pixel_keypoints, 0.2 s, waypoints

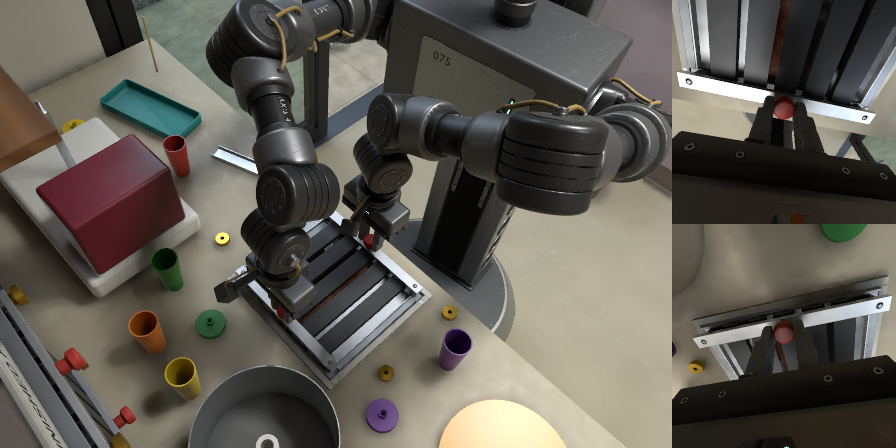R -85 139 908, -2 58 82, -69 -60 41, 23. L 62 26 992, -3 57 82, -68 -61 40, 23. Base. Camera 886, 3 -58 -82

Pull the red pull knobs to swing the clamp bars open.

R443560486454628489440607486 L541452487527505486542523490 B500500500
